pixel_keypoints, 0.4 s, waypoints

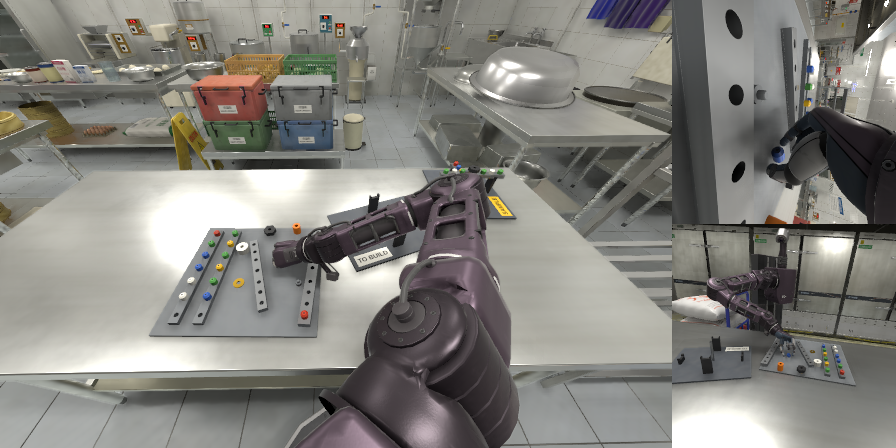R -141 93 638, -26 6 96, -93 26 -26, 17, tips 12 18 104, 12 60 106, 5 37 62, -8 34 55, -18 33 50. Base. Head -52 44. Camera 531, 0 -72 -70

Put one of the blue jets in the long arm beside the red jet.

R451555500455546499445551502t500505500i500494500m500500500l501500500 B500500500
